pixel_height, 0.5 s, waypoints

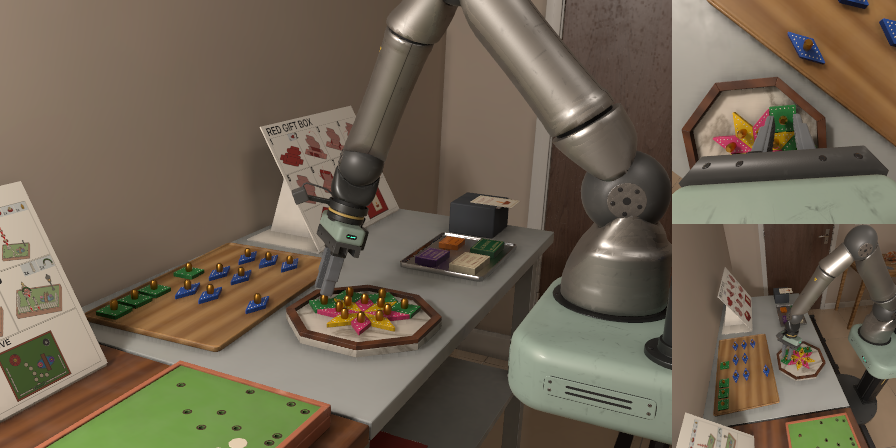R -13 473 1231, -27 96 -7, -27 0 96, 26. Camera 526, 0 28 96, 100 -1 0

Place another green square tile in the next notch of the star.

R239257066499548498500
